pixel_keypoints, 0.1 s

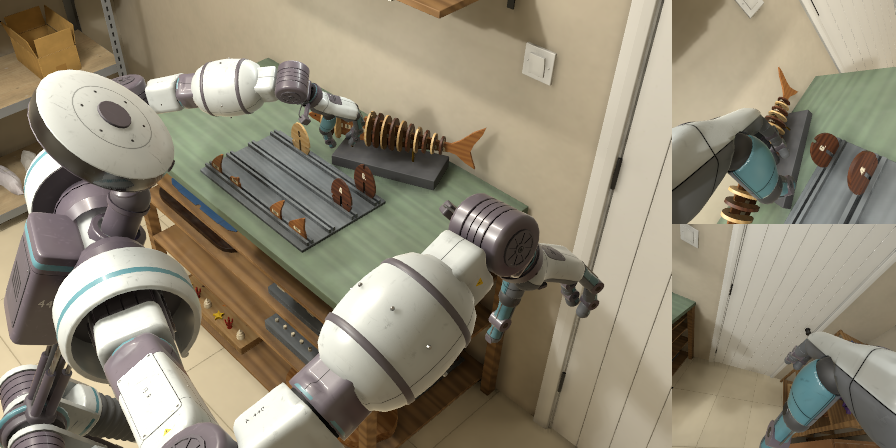R 293 134 1123, 3 76 65, 91 -29 29, 119, tips 21 -14 152, 30 130 154, 6 130 155. L 16 -227 2077, 3 61 79, -95 25 -16, 31, tips 22 -32 153, 30 -84 155, 6 -84 155. Base. Camera 1360, -3 -76 -65

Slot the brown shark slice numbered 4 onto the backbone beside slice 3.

R711546500 L506339491498391491512383492t500500500i500500500m500501500 B500500500
